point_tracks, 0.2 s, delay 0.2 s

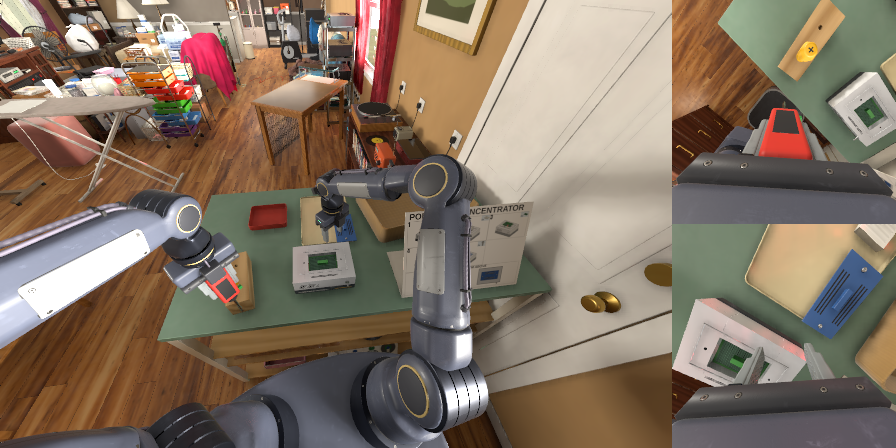R -11 34 803, 0 67 74, 71 -52 47, 57. L -252 136 499, 0 68 74, 66 -56 51, 42. Base. Camera 737, 0 -68 -74
0: (331.5, 208.4, 0.714)
1: (323.9, 238.4, 0.785)
2: (339.4, 226.8, 0.821)
10: (197.4, 253.2, 0.411)
11: (234.0, 274.9, 0.515)
12: (208.6, 294.2, 0.483)
base: (0.000, 0.000, 0.000)

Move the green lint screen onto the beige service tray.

0: (326.4, 217.1, 0.687)
1: (317.2, 245.2, 0.764)
2: (337.1, 237.0, 0.788)
10: (197.2, 252.9, 0.410)
11: (231.3, 276.6, 0.511)
12: (211.4, 291.7, 0.486)
